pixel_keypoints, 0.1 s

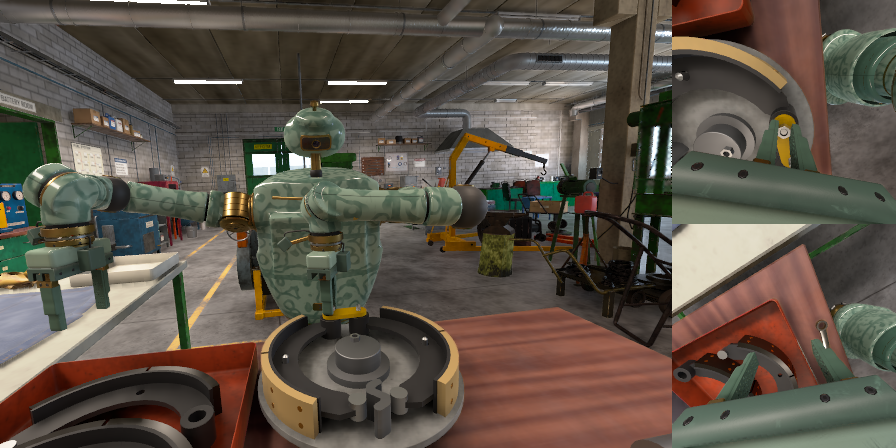R -442 153 535, 3 99 14, 9 -14 99, 74. L -13 168 631, 5 99 14, 27 -15 95, 17. Base. Camera 358, -4 -99 -14

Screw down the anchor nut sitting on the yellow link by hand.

R236528499 L490535500496618483489623516 B500500500
